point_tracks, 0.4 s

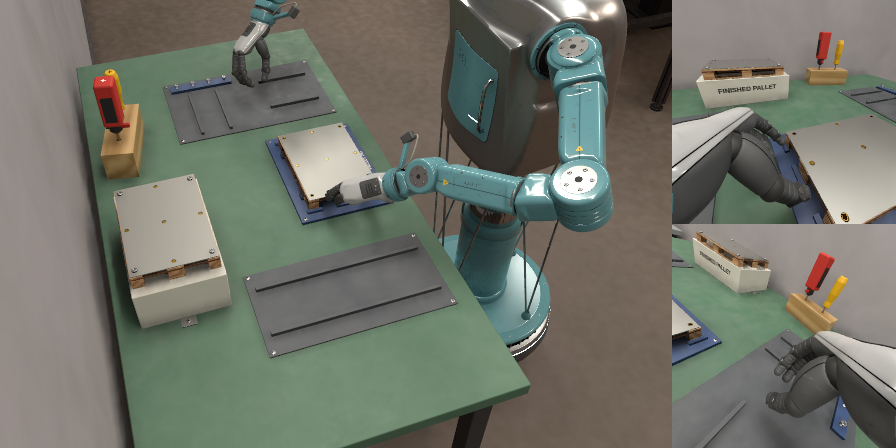R -198 -362 1706, 18 86 48, -83 39 -39, 25, tips 15 28 124, 24 67 125, 6 68 125. L 26 -65 1431, -22 8 97, 94 -23 24, 44, tips 15 -7 125, 15 -87 126, 7 -44 74. Base. Camera 1016, 0 -71 -70
0: (244.2, 30.6, 1.649)
1: (263.9, 75.5, 1.715)
2: (248.1, 81.1, 1.697)
3: (0.015, 0.028, 0.124)
4: (0.024, 0.067, 0.125)
5: (0.006, 0.068, 0.125)
10: (362.2, 184.3, 1.315)
11: (361.3, 188.8, 1.439)
12: (332.9, 195.5, 1.424)
13: (0.015, -0.007, 0.125)
14: (0.015, -0.087, 0.126)
15: (0.007, -0.044, 0.074)
base: (0.000, 0.000, 0.000)

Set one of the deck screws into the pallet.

0: (230.7, 23.9, 1.667)
1: (247.2, 66.1, 1.751)
2: (232.2, 72.3, 1.731)
3: (0.015, 0.026, 0.124)
4: (0.023, 0.067, 0.126)
5: (0.006, 0.067, 0.125)
10: (362.1, 184.3, 1.315)
11: (361.3, 188.8, 1.439)
12: (332.9, 195.5, 1.424)
